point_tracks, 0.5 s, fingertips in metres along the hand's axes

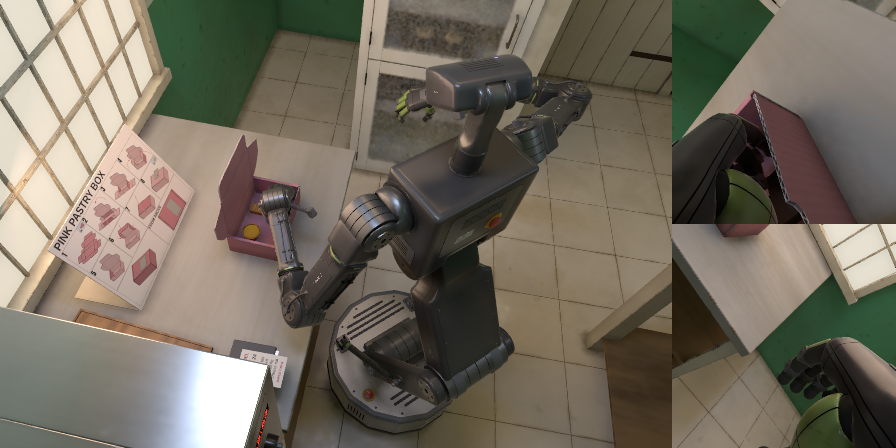R 243 -331 1575, -6 31 95, -100 0 -6, 60, tips 15 9 124, 21 84 125, 4 84 125, -13 85 122, -27 87 109. L -166 -40 1551, -22 51 83, -22 80 -55, 42, tips 15 -7 124, 15 -86 126, 6 -44 69, -10 -41 61, -22 -40 56. Base. Camera 2075, 4 -56 -83
0: (421.3, 96.0, 1.462)
1: (425.3, 117.4, 1.578)
2: (400.1, 117.0, 1.573)
3 thumb: (0.015, 0.009, 0.124)
4 index: (0.021, 0.084, 0.125)
5 middle: (0.004, 0.084, 0.125)
6 ring: (-0.013, 0.085, 0.122)
7 little: (-0.027, 0.087, 0.109)
10: (286.6, 187.9, 1.452)
11: (278.3, 218.2, 1.534)
12: (284.0, 202.2, 1.568)
13 thumb: (0.015, -0.007, 0.124)
14 index: (0.015, -0.086, 0.126)
15 middle: (0.006, -0.044, 0.069)
16 ring: (-0.010, -0.041, 0.061)
17 little: (-0.022, -0.040, 0.056)
base: (0.000, 0.000, 0.000)

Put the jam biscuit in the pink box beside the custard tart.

0: (421.3, 96.0, 1.462)
1: (425.4, 117.4, 1.578)
2: (400.0, 117.1, 1.573)
5 middle: (0.004, 0.085, 0.125)
7 little: (-0.028, 0.086, 0.109)
10: (284.0, 175.5, 1.392)
11: (275.4, 207.9, 1.474)
12: (281.5, 191.1, 1.509)
14 index: (0.015, -0.087, 0.126)
15 middle: (0.006, -0.044, 0.073)
16 ring: (-0.010, -0.041, 0.065)
17 little: (-0.021, -0.039, 0.059)
